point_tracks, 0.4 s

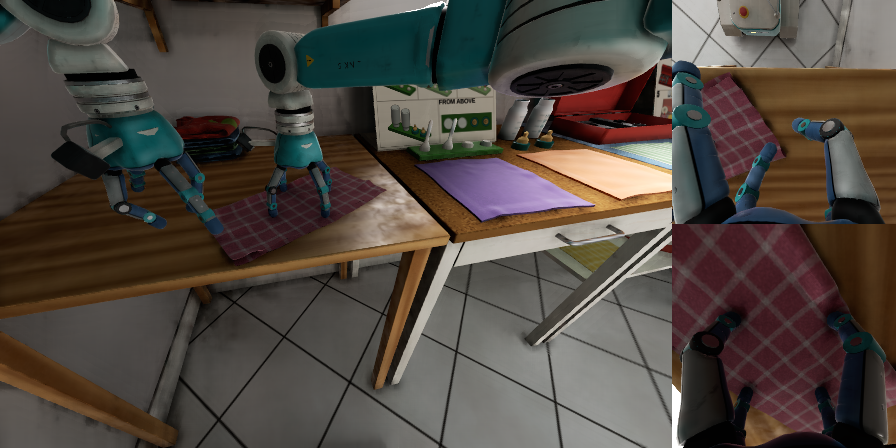R -65 -50 437, 0 80 60, 71 -42 56, 116, tips 0 -65 123, 65 0 123, 0 64 123, -65 0 123. L -223 -17 310, 0 79 61, -53 52 -67, 29, tips 0 21 123, 96 0 108, 0 -21 123, -96 0 109. Base. Head -11 37. Camera 996, 0 -80 -60
0: (295.1, 133.3, 0.365)
1: (271.0, 210.8, 0.399)
2: (327.0, 185.8, 0.475)
3: (0.000, -0.065, 0.123)
4: (0.065, 0.000, 0.123)
5: (0.000, 0.064, 0.123)
6: (-0.065, 0.000, 0.123)
10: (124.8, 117.0, 0.237)
11: (155.6, 219.7, 0.294)
12: (191.1, 202.8, 0.327)
13: (0.000, 0.021, 0.123)
14: (0.096, 0.000, 0.108)
15: (0.000, -0.021, 0.123)
16: (-0.096, 0.000, 0.109)
base: (0.000, 0.000, 0.000)
head: (-0.200, 0.649)

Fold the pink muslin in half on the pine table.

0: (298.7, 135.0, 0.371)
1: (280.4, 214.0, 0.398)
2: (323.6, 184.4, 0.489)
5: (0.000, 0.064, 0.124)
6: (-0.063, 0.000, 0.123)
10: (125.3, 117.2, 0.238)
11: (155.7, 219.7, 0.294)
12: (191.5, 202.7, 0.327)
15: (0.000, -0.020, 0.123)
